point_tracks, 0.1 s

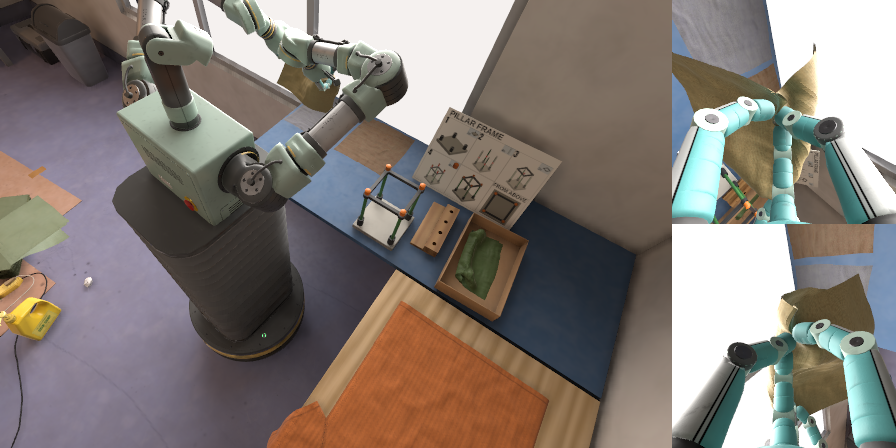R -19 -478 1108, 36 -10 93, -88 29 37, 9, tips 0 4 145, 15 9 145, -14 8 144. L -129 -582 1163, 47 -1 88, 15 -98 -10, 7, tips 0 -1 146, 14 -10 145, -14 -10 145. Base. Camera 1875, 7 -53 -85
0: (313.5, 62.0, 0.996)
1: (332.9, 72.4, 1.102)
2: (325.1, 76.4, 1.113)
3: (0.000, 0.004, 0.145)
4: (0.015, 0.009, 0.145)
5: (-0.014, 0.008, 0.144)
10: (274.5, 34.1, 1.057)
11: (297.3, 46.6, 1.162)
12: (296.1, 55.0, 1.164)
13: (0.000, -0.001, 0.146)
14: (0.014, -0.010, 0.145)
15: (-0.014, -0.010, 0.145)
base: (0.000, 0.000, 0.000)

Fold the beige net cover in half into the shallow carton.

0: (314.6, 62.8, 0.994)
1: (333.6, 73.2, 1.100)
2: (326.3, 76.8, 1.110)
3: (0.000, 0.006, 0.143)
4: (0.011, 0.006, 0.143)
5: (-0.013, 0.007, 0.143)
10: (275.4, 34.6, 1.054)
11: (298.0, 47.4, 1.159)
12: (297.0, 54.9, 1.161)
13: (0.000, -0.007, 0.143)
14: (0.010, -0.006, 0.143)
15: (-0.011, -0.006, 0.143)
base: (-0.006, -0.019, -0.084)
